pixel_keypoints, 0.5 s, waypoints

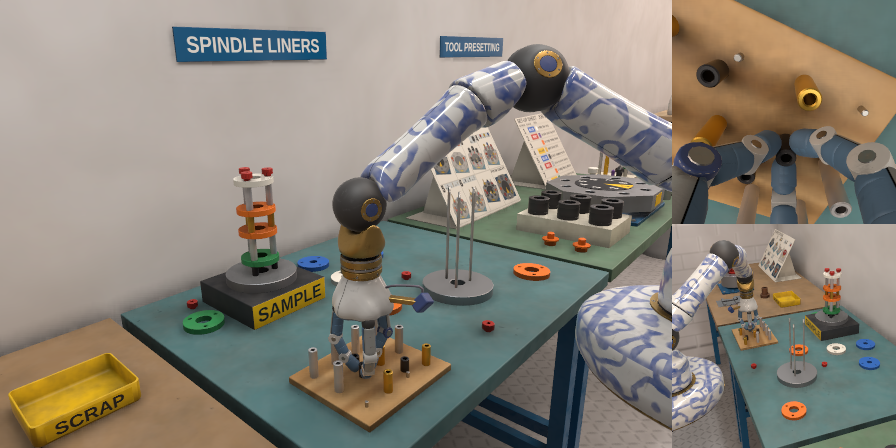R 43 213 760, 4 96 29, -78 21 -59, 9, tips 0 -11 147, 11 7 147, -12 7 147. Base. Camera 1289, -4 -96 -29

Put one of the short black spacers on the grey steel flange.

R533545515540650509529656520t500504498i496498498m505497498 B500500500
